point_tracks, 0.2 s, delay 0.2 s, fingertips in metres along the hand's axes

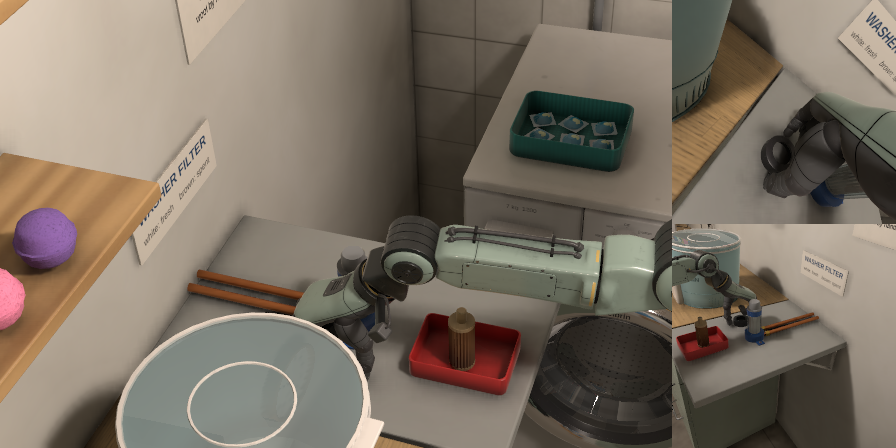R -5 197 1588, 8 76 65, -92 -19 33, 47, tips 19 11 149, 19 101 150, 8 52 89, -13 48 79. Base. Camera 1198, -8 -76 -65
0: (323.6, 301.4, 1.510)
1: (353.1, 367.1, 1.577)
2: (309.5, 356.3, 1.599)
3 thumb: (0.019, 0.011, 0.149)
4 index: (0.019, 0.101, 0.150)
5 middle: (0.008, 0.052, 0.089)
6 ring: (-0.013, 0.048, 0.079)
base: (0.000, 0.000, 0.000)

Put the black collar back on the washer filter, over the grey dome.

0: (324.0, 301.4, 1.510)
1: (351.2, 366.5, 1.578)
2: (312.1, 356.9, 1.598)
3 thumb: (0.019, 0.016, 0.149)
4 index: (0.019, 0.098, 0.150)
